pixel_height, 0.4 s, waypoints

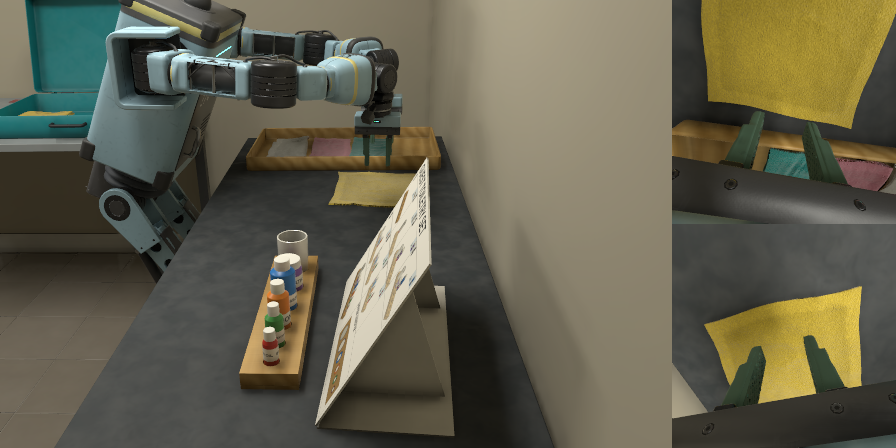R 92 507 1555, -1 100 0, -99 -1 12, 41. L 116 504 1745, 1 100 -1, -99 1 13, 41. Base. Camera 624, -1 40 92, 100 2 0

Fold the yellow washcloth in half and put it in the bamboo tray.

R379196017500498499500 L381171018500497500500 B500500500
